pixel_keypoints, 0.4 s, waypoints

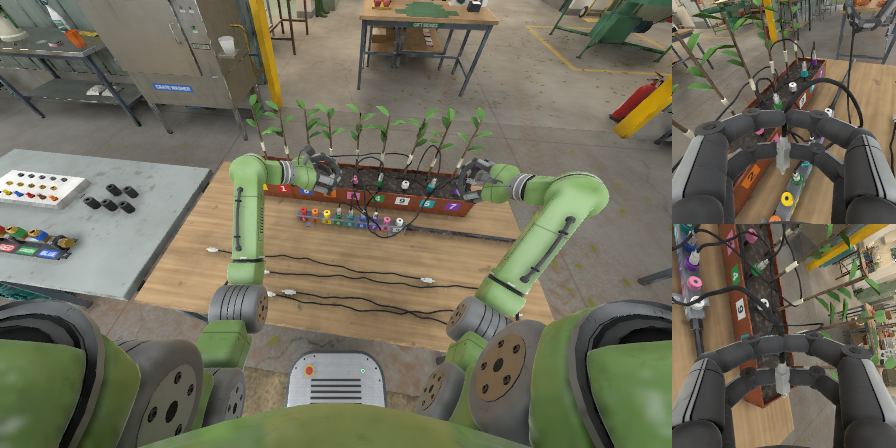R 362 -131 644, -33 -31 89, 24 -94 -24, 0, tips 18 -5 128, 18 4 129, -18 9 127, -18 -13 129. L 4 -151 672, 83 -11 55, 37 84 -39, 0, tips 19 8 132, 18 -6 130, -18 -11 131, -18 11 130. Base. Head 0 55. Camera 1520, 0 -57 -82

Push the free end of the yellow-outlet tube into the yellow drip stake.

R628413531589402503592393503t500522481i500467466m500468474r500535470 L459436531498419494494414496t500474474i500535465m500539463r500461465 B500500500
